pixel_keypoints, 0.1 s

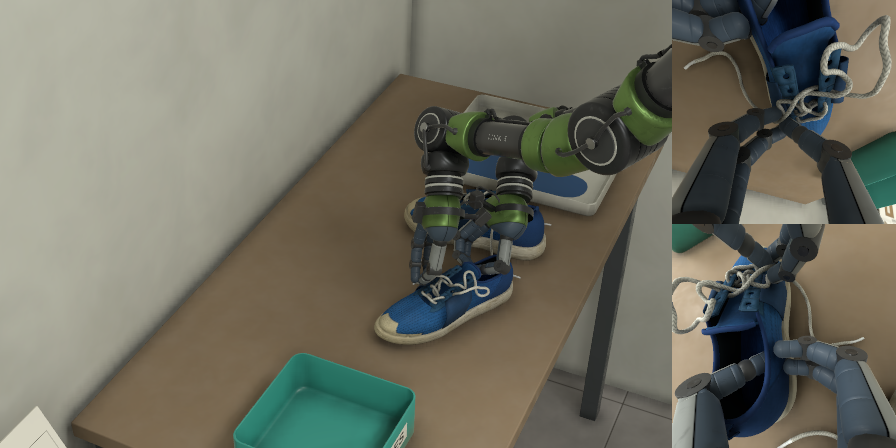R 216 80 1869, -55 82 17, -49 -48 73, 1, tips 0 -16 128, 12 0 126, -12 6 129. L 142 83 1808, -18 84 51, 16 54 -83, 0, tips 0 4 145, 12 -11 147, -12 -3 147. Base. Camera 1213, -1 -81 -59

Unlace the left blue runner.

R671491502630579504625572502t500516490i500496498m500490494 L604477498588577497585564499t500495497i500505498m500506497 B500500500
